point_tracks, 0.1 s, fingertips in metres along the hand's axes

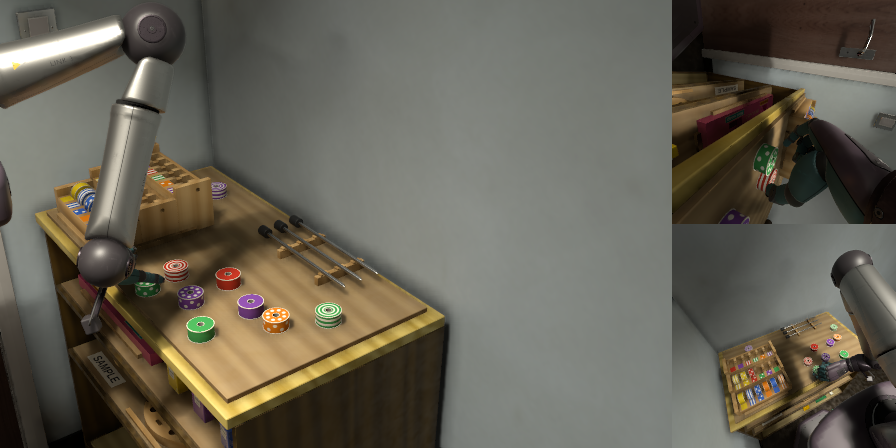R -350 90 1411, 47 20 86, -84 -19 51, 41, tips 15 8 124, 15 86 126, 6 43 74, -10 40 66, -21 39 60. Base. Camera 784, 0 -89 -46
0: (91.7, 263.0, 1.308)
1: (153.2, 277.0, 1.395)
2: (128.8, 269.4, 1.427)
3 thumb: (0.015, 0.008, 0.124)
4 index: (0.015, 0.086, 0.126)
5 middle: (0.006, 0.043, 0.074)
6 ring: (-0.010, 0.040, 0.066)
7 little: (-0.021, 0.039, 0.060)
base: (0.000, 0.000, 0.000)

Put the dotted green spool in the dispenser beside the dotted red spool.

0: (93.3, 273.2, 1.318)
1: (153.1, 286.2, 1.407)
2: (131.1, 279.1, 1.435)
3 thumb: (0.015, 0.013, 0.125)
4 index: (0.015, 0.084, 0.126)
5 middle: (0.007, 0.043, 0.073)
